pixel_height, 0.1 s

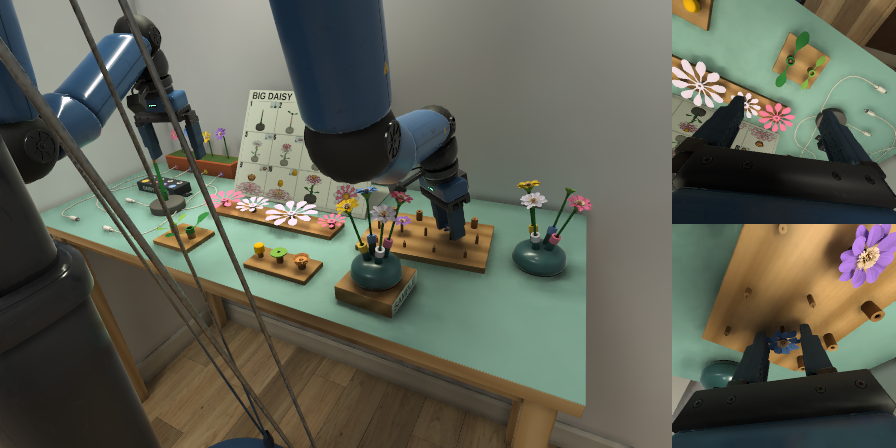R 206 411 702, 23 97 9, -36 0 93, 40. L -354 244 800, 2 99 10, -98 0 20, 94. Base. Camera 455, -3 48 88, 100 7 0

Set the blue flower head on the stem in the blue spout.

R449226044500500500497 L176151211 B500500500
